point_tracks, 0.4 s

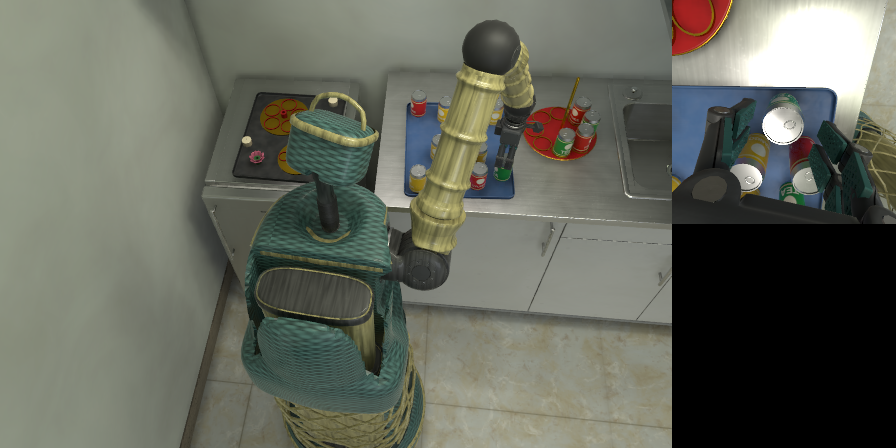R 528 -215 1878, 8 55 83, -35 80 -49, 72. Base. Camera 1602, -8 -55 -83
0: (511.9, 127.3, 1.778)
1: (508.6, 142.7, 1.900)
2: (502.2, 164.7, 1.855)
base: (0.000, 0.000, 0.000)

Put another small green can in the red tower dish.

0: (510.5, 133.5, 1.801)
1: (506.0, 152.9, 1.914)
2: (502.3, 165.2, 1.889)
